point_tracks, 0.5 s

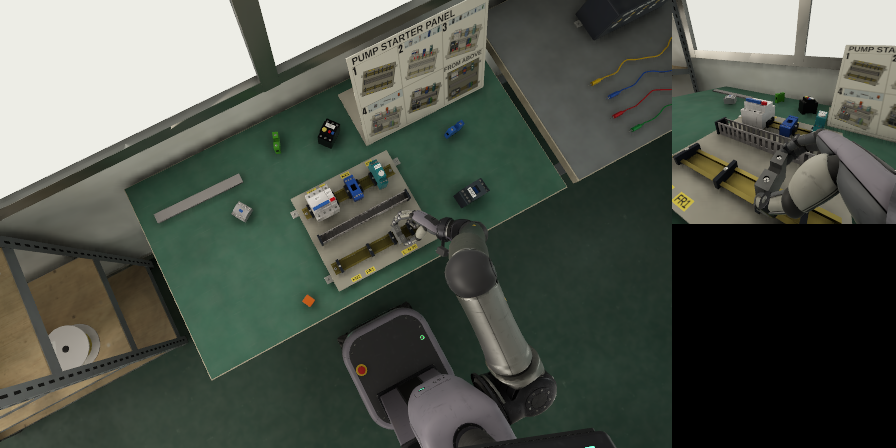R 181 24 1139, -62 44 65, -49 -86 12, 47, tips 13 8 105, 19 67 105, 5 67 105, -8 36 47. Base. Camera 1204, 0 -16 -99
0: (433.1, 211.7, 1.061)
1: (405.8, 241.8, 1.135)
2: (393.7, 221.1, 1.143)
3: (0.013, 0.008, 0.105)
4: (0.019, 0.067, 0.105)
5: (0.005, 0.067, 0.105)
6: (-0.008, 0.036, 0.047)
base: (0.000, 0.000, 0.000)

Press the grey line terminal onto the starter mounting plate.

0: (433.0, 211.8, 1.065)
1: (404.1, 239.4, 1.139)
2: (394.8, 223.3, 1.145)
3: (0.014, 0.031, 0.101)
4: (0.019, 0.056, 0.103)
5: (0.005, 0.056, 0.102)
